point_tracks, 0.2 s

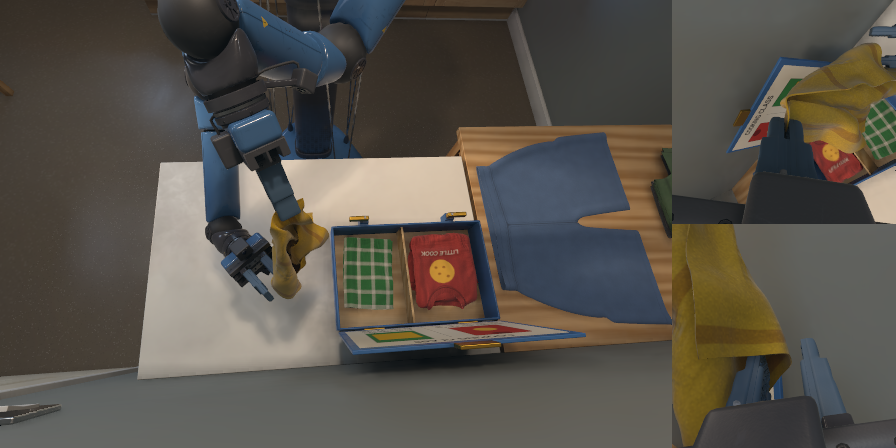R -112 112 618, 62 43 -65, -72 64 -27, 28. L -65 -22 443, 32 83 47, -39 -34 86, 2. Base. Camera 947, 7 -31 -95
0: (243.7, 252.5, 0.696)
1: (283.3, 275.7, 0.624)
2: (263.0, 293.9, 0.611)
10: (244.6, 116.7, 0.387)
11: (283.1, 203.7, 0.453)
12: (287.6, 208.7, 0.434)
base: (0.000, 0.000, 0.000)

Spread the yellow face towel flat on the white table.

0: (243.7, 252.5, 0.696)
1: (283.4, 275.8, 0.624)
2: (263.1, 293.9, 0.612)
10: (244.6, 116.6, 0.387)
11: (283.3, 203.8, 0.452)
12: (287.4, 208.3, 0.435)
